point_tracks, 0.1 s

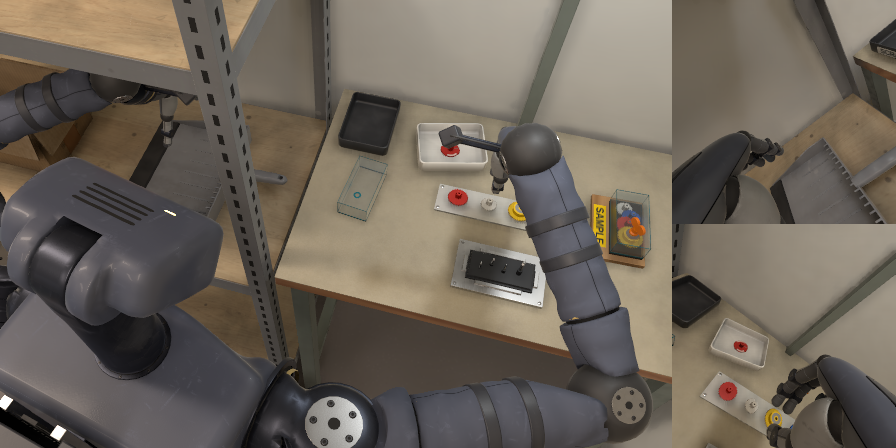R 259 -72 1008, 0 54 84, 30 -81 51, 17, tips 15 31 125, 24 62 125, 6 63 126, -10 40 66, -21 39 59. L -286 -197 1164, 0 53 85, -28 81 -51, 96, tips 15 12 123, 21 -106 124, 4 -106 125, -12 -107 122, -28 -104 102. Camera 982, 0 -53 -85
0: (515.9, 127.4, 0.906)
1: (496.0, 186.5, 0.998)
2: (499.9, 168.6, 1.017)
3: (0.015, 0.031, 0.125)
4: (0.024, 0.062, 0.125)
5: (0.006, 0.063, 0.126)
6: (-0.010, 0.040, 0.066)
7: (-0.021, 0.039, 0.059)
10: (164.4, 67.6, 1.063)
11: (166.5, 139.4, 1.135)
12: (192.0, 93.4, 1.194)
13: (0.015, 0.012, 0.123)
14: (0.021, -0.106, 0.124)
15: (0.004, -0.106, 0.125)
16: (-0.012, -0.107, 0.122)
17: (-0.028, -0.104, 0.102)

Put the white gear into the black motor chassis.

0: (513.2, 135.4, 0.954)
1: (495.4, 190.6, 1.047)
2: (497.0, 173.1, 1.066)
3: (0.015, 0.031, 0.124)
6: (-0.010, 0.041, 0.066)
7: (-0.022, 0.039, 0.059)
10: (164.3, 67.6, 1.063)
11: (166.5, 139.4, 1.135)
12: (191.9, 93.4, 1.194)
